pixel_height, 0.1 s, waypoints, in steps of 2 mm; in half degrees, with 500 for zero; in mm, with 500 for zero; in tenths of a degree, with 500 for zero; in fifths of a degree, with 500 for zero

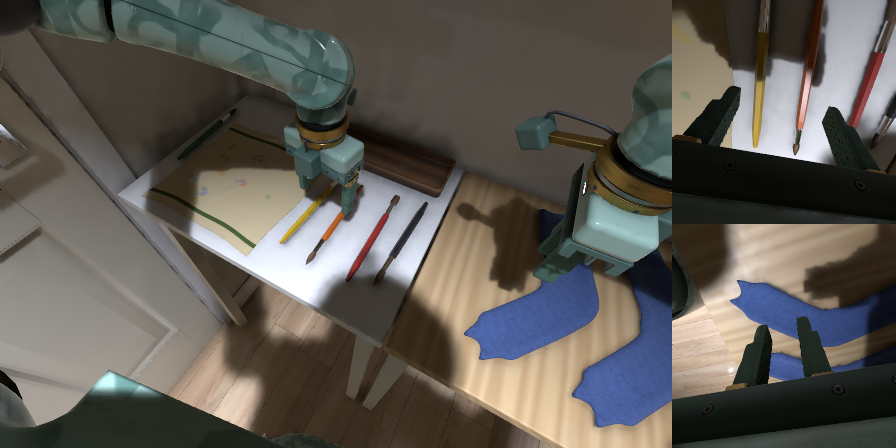R 244 316 179, 1 100 -1, 50 0 87, 26. L -17 399 352, 1 100 0, 78 -1 -62, 81. Base. Head 19 54. Camera 1257, 0 81 59, 100 0 0

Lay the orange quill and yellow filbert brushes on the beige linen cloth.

R550259471 L325192430500499500500 B500500500 E502497
